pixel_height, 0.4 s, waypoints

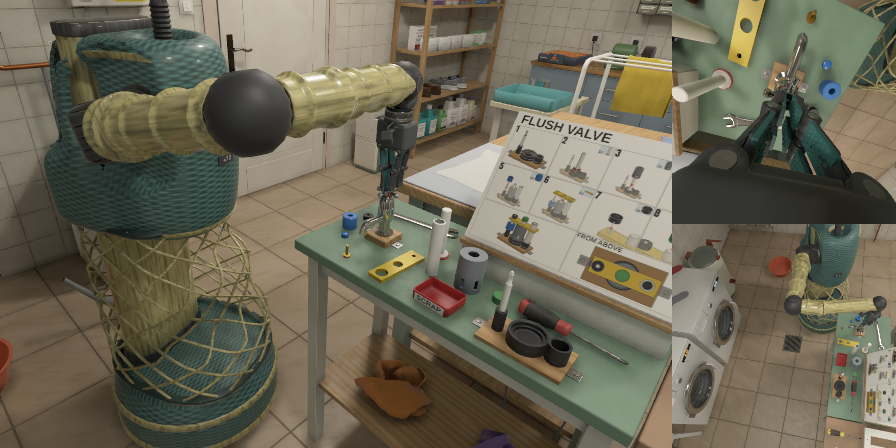R 150 426 998, 0 100 0, -74 0 67, 8. Camera 587, 2 48 88, 100 -3 0

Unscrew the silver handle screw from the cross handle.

R391179160500500500515
